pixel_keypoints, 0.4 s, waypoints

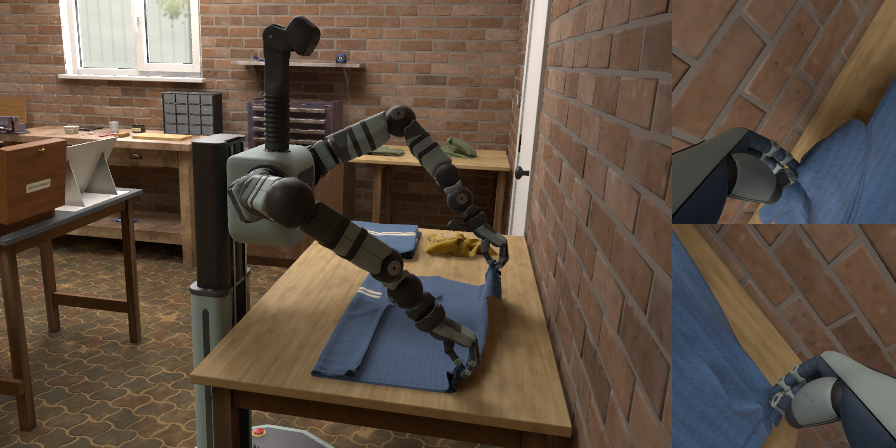R 253 290 1226, 12 97 23, 97 -7 -24, 0, tips 15 39 102, 16 50 106, 3 44 103, -10 41 102. L 422 115 1645, 3 97 24, -91 -8 42, 0, tips 14 -41 101, 20 -49 106, 3 -46 104, -10 -42 102. Base. Camera 1438, 2 -97 -26

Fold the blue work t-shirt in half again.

R611626502613709500624709500t502522487i500479490m501494497r500500500 L642485503636549503644550503t503480488i497520491m501507497r500499500 B500500500
